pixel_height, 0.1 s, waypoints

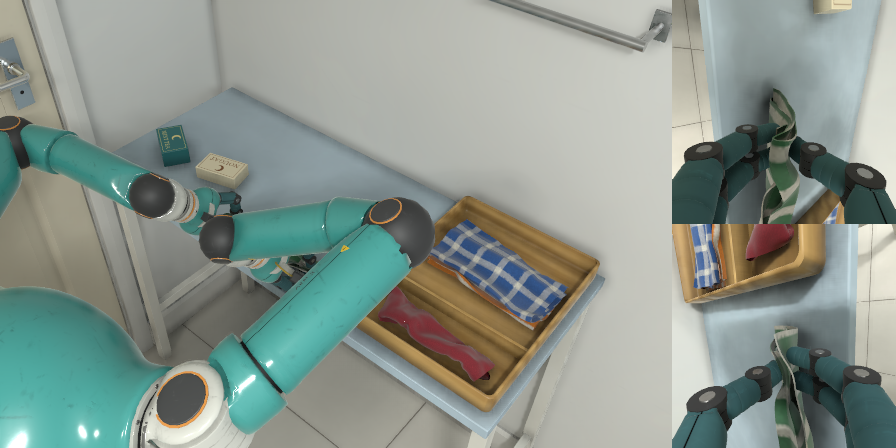R -42 891 841, 52 73 44, -49 68 -55, 0, tips 0 -6 143, 12 10 146, -12 12 144. L -187 891 964, 45 72 52, 48 -69 54, 1, tips 0 9 143, 12 -11 145, -12 -9 145. Base. Camera 966, 1 68 73, 100 -1 0

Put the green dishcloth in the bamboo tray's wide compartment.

R314249107494497509499t500509496i500491496m500496499 L240204107491500507499t500492496i500507497m500506498 B500500500
